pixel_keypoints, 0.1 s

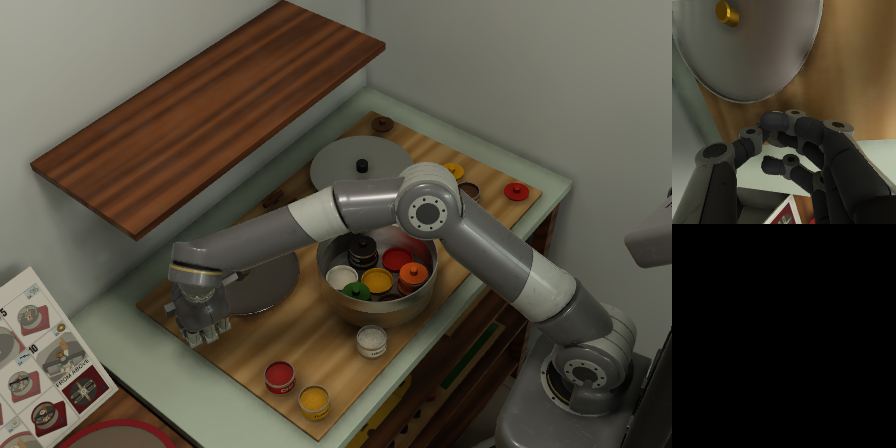R -269 195 1583, -14 46 88, 51 79 -34, 10, tips 0 -31 180, 30 -17 152, 0 2 169, -30 -16 152. Base. Camera 1321, -4 -69 -73

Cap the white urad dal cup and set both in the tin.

R375613490376639491380652493t500512497i500500500m500488494r500500500 B500500500
